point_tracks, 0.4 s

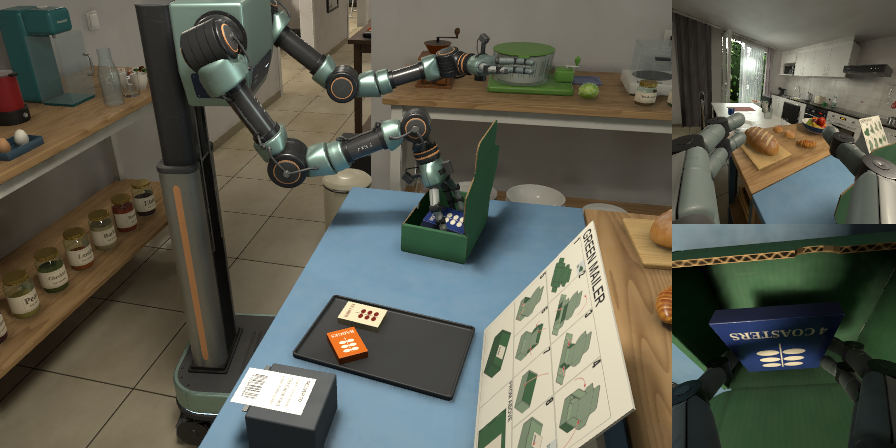R 275 -21 1396, 39 88 28, 45 -44 78, 93, tips 0 -60 145, 12 53 146, -12 49 146. L 471 -405 1510, 61 28 -74, -79 24 -56, 85, tips 0 52 146, 12 -50 147, -12 -51 147. Base. Camera 734, -3 -88 -48
0: (432.2, 169.2, 1.362)
1: (442.1, 224.7, 1.351)
2: (455.9, 204.5, 1.440)
3: (0.000, -0.060, 0.145)
4: (0.012, 0.053, 0.146)
5: (-0.012, 0.049, 0.146)
10: (479.3, 64.3, 1.599)
11: (503.0, 69.5, 1.480)
12: (528.0, 66.0, 1.540)
13: (0.000, 0.052, 0.146)
14: (0.012, -0.050, 0.147)
15: (-0.012, -0.051, 0.147)
base: (0.000, 0.000, 0.000)

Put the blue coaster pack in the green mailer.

0: (430.7, 185.8, 1.383)
1: (441.8, 239.0, 1.378)
2: (453.0, 220.8, 1.456)
3: (0.000, -0.055, 0.146)
4: (0.012, 0.047, 0.146)
10: (479.3, 64.3, 1.599)
11: (503.0, 69.6, 1.480)
12: (528.2, 66.1, 1.540)
14: (0.012, -0.051, 0.147)
